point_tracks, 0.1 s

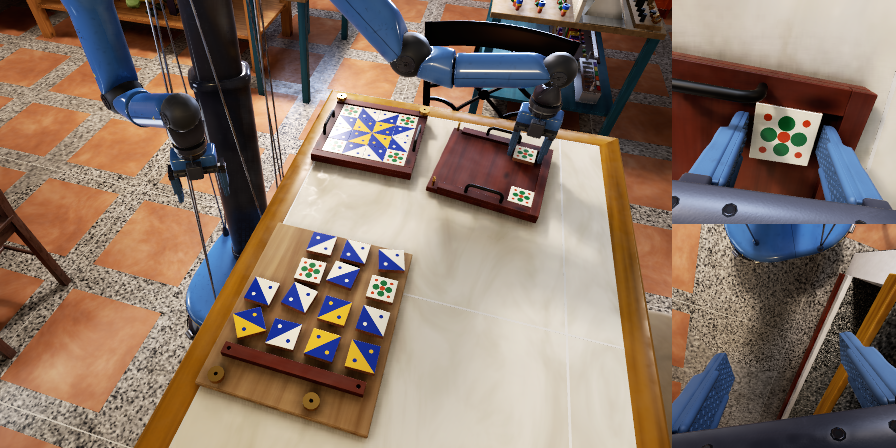R -313 -76 1104, -1 67 74, 98 -16 15, 94. L 473 -177 1163, -1 67 74, 91 31 -27, 61. Base. Camera 1793, 1 -67 -74
0: (191.2, 151.1, 1.015)
1: (177.8, 194.4, 1.095)
2: (227.0, 187.4, 1.112)
10: (541.0, 110.8, 1.074)
11: (541.7, 156.3, 1.152)
12: (508.4, 147.4, 1.174)
base: (0.000, 0.000, 0.000)

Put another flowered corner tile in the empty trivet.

0: (191.1, 151.0, 1.015)
1: (177.7, 194.4, 1.095)
2: (226.9, 187.3, 1.112)
10: (539.2, 109.7, 1.073)
11: (543.1, 155.4, 1.148)
12: (507.4, 147.0, 1.174)
